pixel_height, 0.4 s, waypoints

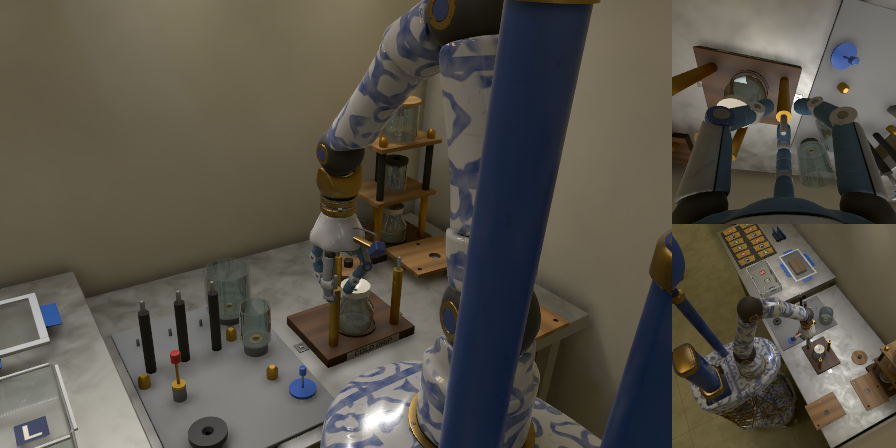R 14 532 848, 0 100 1, -97 0 -23, 28, tips 0 -22 146, 19 11 146, -19 11 146. Base. Camera 676, 1 43 90, 100 -3 0

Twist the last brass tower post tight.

R335287144499397499494t500504500i496497499m504498499 B500500500
